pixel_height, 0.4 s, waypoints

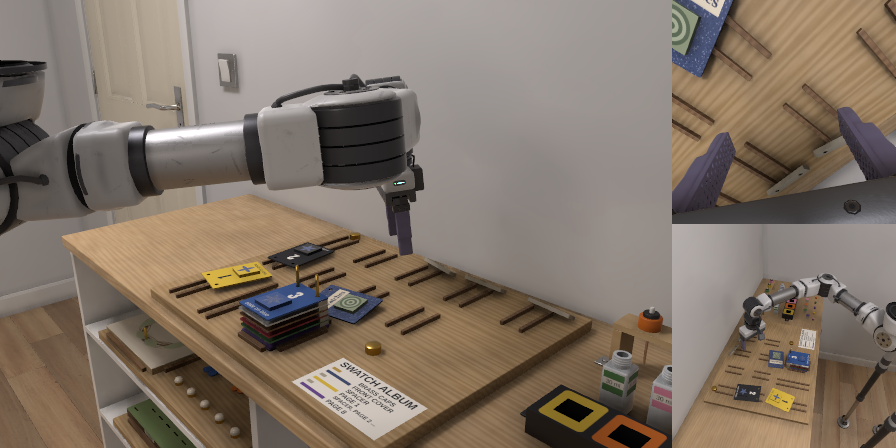R 96 342 941, 11 99 0, -9 1 100, 85. Base. Camera 448, -1 32 95, 100 2 0

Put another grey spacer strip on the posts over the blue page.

R439246064502456494500 B500500500
